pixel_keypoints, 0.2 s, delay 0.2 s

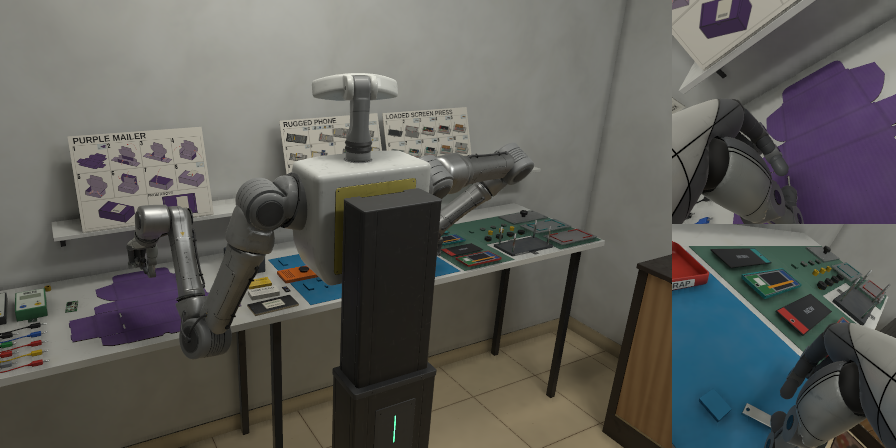R 320 131 2081, -10 90 43, 71 -24 67, 6, tips 17 35 122, 18 67 124, 7 47 80, -11 43 72. L -547 146 1674, -2 94 35, 65 28 -70, 4, tips 17 -36 122, 19 -66 124, 7 -47 81, -11 -43 71. Base. Camera 896, 2 -93 -35

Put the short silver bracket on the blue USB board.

R590517508583562509586560506t500500501i500500500m500500500r500500500 L308516500315577498309570502t500500500i500500499m500500500r500500500 B500500500
